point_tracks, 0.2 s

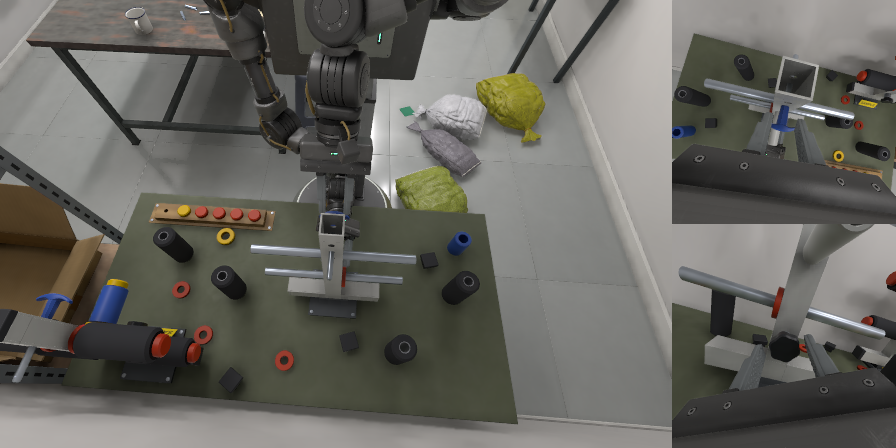R -1 92 817, -8 89 -45, -86 -29 -42, 55. L -2 -32 561, -3 83 55, -100 -6 3, 32. Base. Camera 884, 0 -45 -89
0: (338.0, 217.6, 0.872)
1: (347.0, 262.0, 0.833)
2: (321.8, 255.0, 0.802)
10: (336.1, 138.7, 0.494)
11: (319.0, 204.2, 0.562)
12: (348.3, 206.0, 0.560)
base: (0.000, 0.000, 0.000)

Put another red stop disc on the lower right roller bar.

0: (335.5, 210.4, 0.877)
1: (345.1, 255.4, 0.847)
2: (318.8, 246.4, 0.802)
10: (336.1, 138.6, 0.494)
11: (319.0, 204.1, 0.562)
12: (348.3, 205.9, 0.560)
base: (0.000, 0.000, -0.001)
